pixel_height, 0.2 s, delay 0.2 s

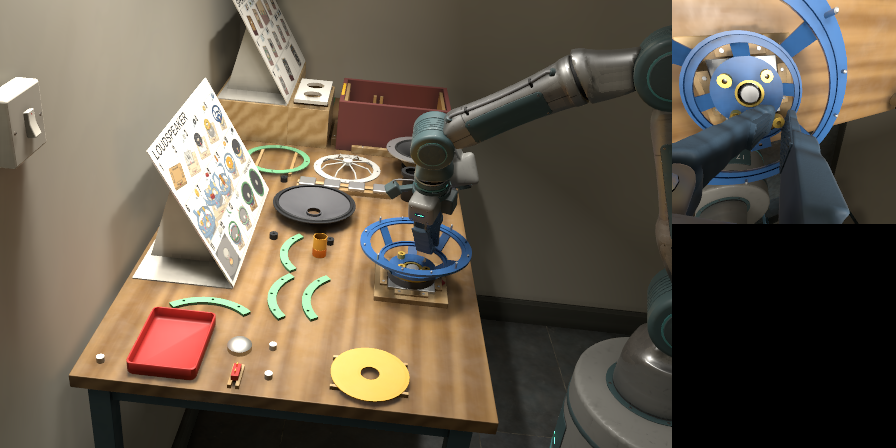R 236 678 1177, 14 95 28, 42 -31 85, 13. Base. Camera 762, 4 49 87, 100 -8 0

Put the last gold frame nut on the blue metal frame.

R428240084500500500496 B500500500
